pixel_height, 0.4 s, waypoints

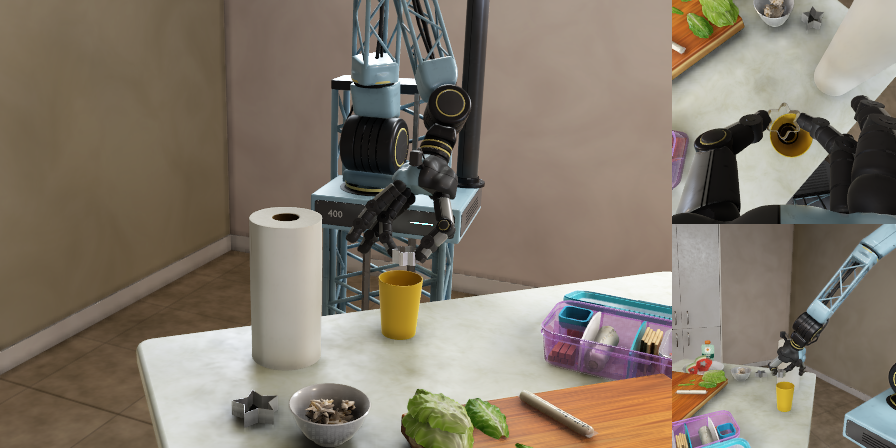R 136 478 1375, -28 80 -53, -88 0 47, 31, tips 0 -29 176, 30 96 176, 0 26 178, -30 96 176. Camera 658, 0 30 95, 100 -1 0

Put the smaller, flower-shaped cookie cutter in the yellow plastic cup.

R401252159501497500486t500508498i500500500m500488496r500500500
